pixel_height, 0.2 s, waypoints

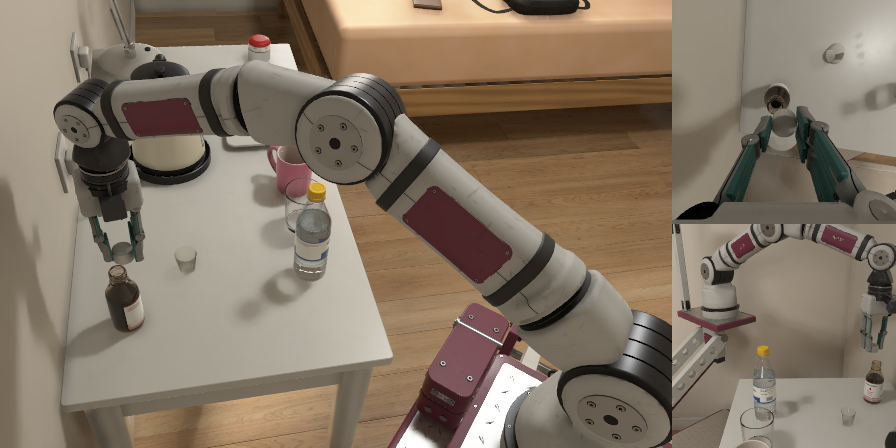R -265 722 652, 0 100 0, 92 0 39, 31. Camera 917, 6 70 71, 100 -9 0

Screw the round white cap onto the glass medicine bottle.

R114251181501495500469
